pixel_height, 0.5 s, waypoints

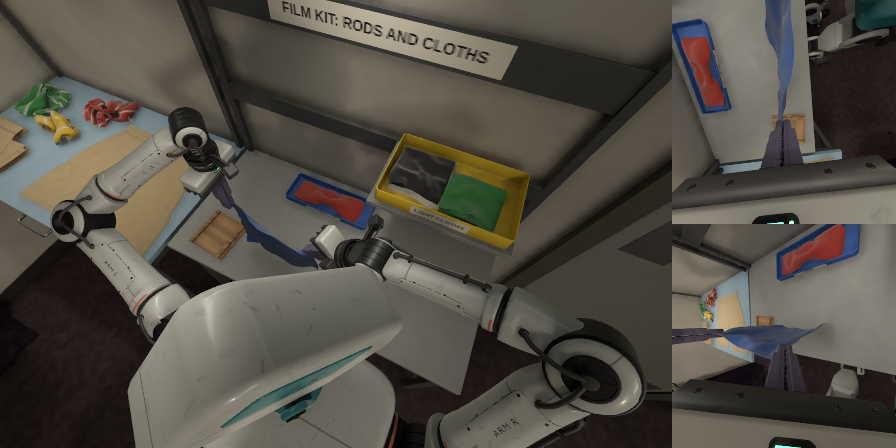R -70 682 312, -53 74 41, 59 67 -46, 2. L -291 666 445, -4 100 2, -44 1 -90, 2. Base. Camera 973, -1 87 49, 100 1 0

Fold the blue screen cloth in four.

R309249290500500500498 L227201309500500501498 B500500500
